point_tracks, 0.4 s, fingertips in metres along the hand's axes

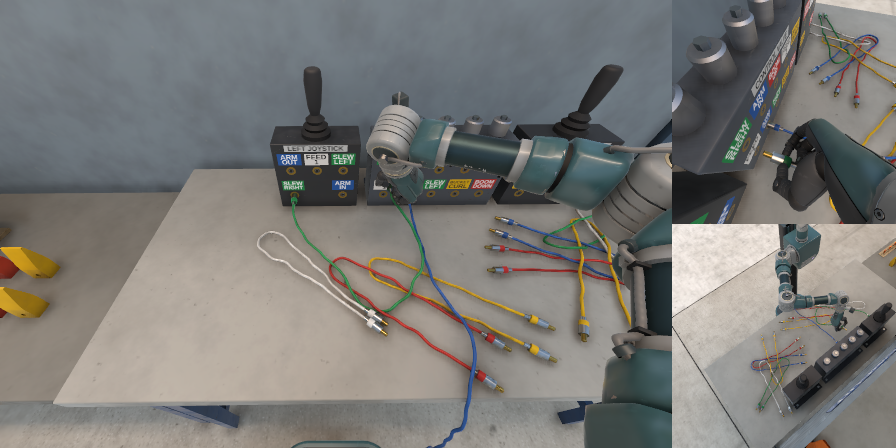R 125 -84 629, -34 22 92, 93 25 28, 3, tips 18 34 106, 19 58 108, 7 46 62, -10 44 55, -22 42 50. Base. Head 0 47. Camera 520, 0 -68 -73
0: (418.5, 167.2, 0.519)
1: (382.8, 186.5, 0.626)
2: (391.1, 189.2, 0.632)
3 thumb: (0.018, 0.034, 0.106)
4 index: (0.019, 0.058, 0.108)
5 middle: (0.007, 0.046, 0.062)
6 ring: (-0.010, 0.044, 0.055)
7 little: (-0.022, 0.042, 0.050)
base: (0.000, 0.000, 0.000)
head: (-0.001, 0.821)

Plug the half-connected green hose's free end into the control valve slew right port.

0: (418.4, 165.9, 0.522)
1: (383.7, 185.5, 0.630)
2: (390.9, 187.9, 0.635)
3 thumb: (0.019, 0.047, 0.099)
4 index: (0.021, 0.044, 0.099)
6 ring: (-0.010, 0.043, 0.056)
